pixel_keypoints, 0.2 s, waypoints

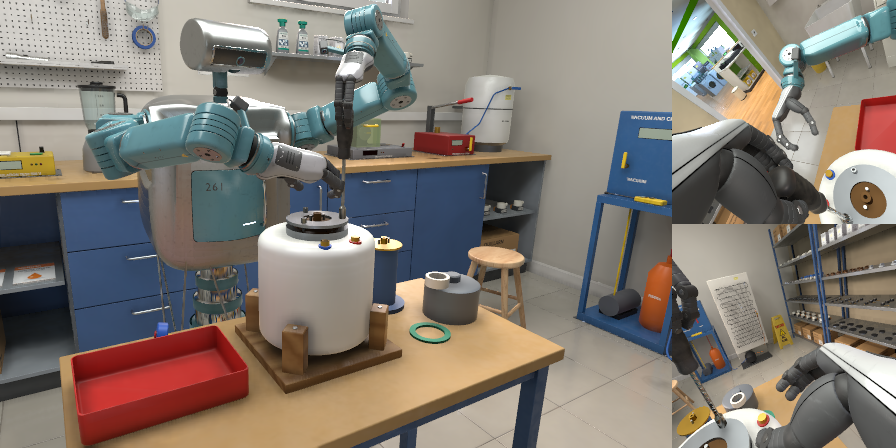R -37 -67 847, 18 36 92, 97 8 -23, 46, tips 15 17 124, 22 78 125, 4 77 125. L 17 -208 953, -7 96 27, 14 -26 96, 35, tips 14 -22 124, 21 -71 125, 4 -72 125. Base. Camera 1243, 3 -97 -26

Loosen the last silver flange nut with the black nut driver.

R461393500460441501498446499t500500500 L532258499510345499508346505t501499501i500500500m500500500
